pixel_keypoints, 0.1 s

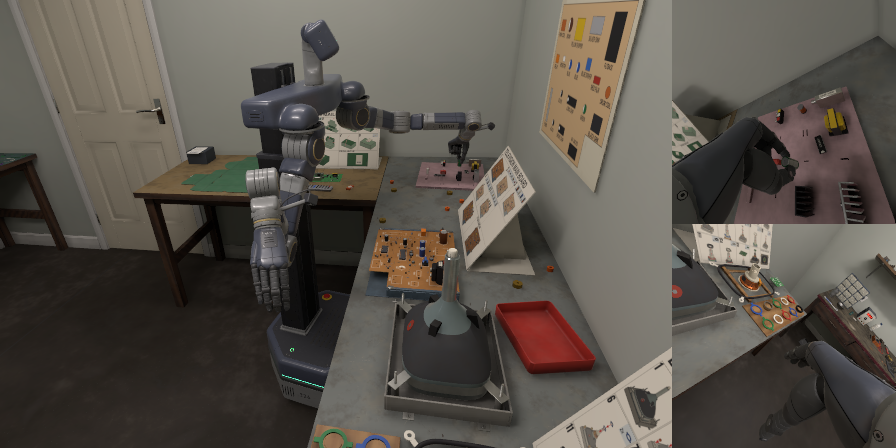R -118 143 881, 6 89 46, 14 45 -88, 96, tips 15 -12 123, 21 106 124, 4 106 125, -13 107 122, -28 104 102. L 573 -294 1842, 6 89 46, 17 44 -88, 4, tips 15 -33 124, 16 -58 125, 7 -45 62, -10 -42 56, -22 -42 51. Base. Camera 1443, -6 -89 -46

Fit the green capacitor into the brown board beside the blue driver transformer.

R439525500 L622365479620405482620403476t502488496i502511496m500500500r500501501l501501501 B500500500
